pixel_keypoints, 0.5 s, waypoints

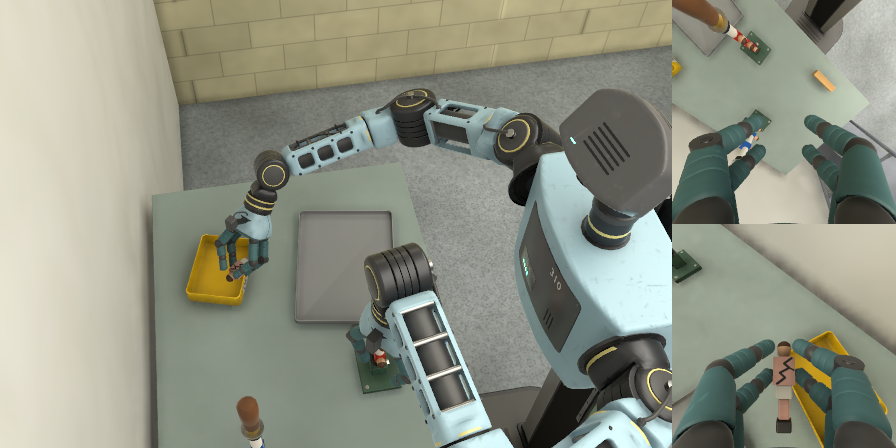R -207 88 1542, -36 88 30, -82 -45 35, 17, tips 18 -17 131, 19 16 131, -19 18 131, -19 -18 131. L 76 195 1084, 0 61 80, 76 51 -39, 41, tips 19 29 131, 19 -28 131, -19 -28 131, -19 29 131. Base. Camera 1403, -1 -60 -80

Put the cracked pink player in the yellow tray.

R409473500386548506377527512t500500501i500501500m500491497r500508497 L556636499568718499534680500t500500500i500500500m500500500r500500500 B500500500
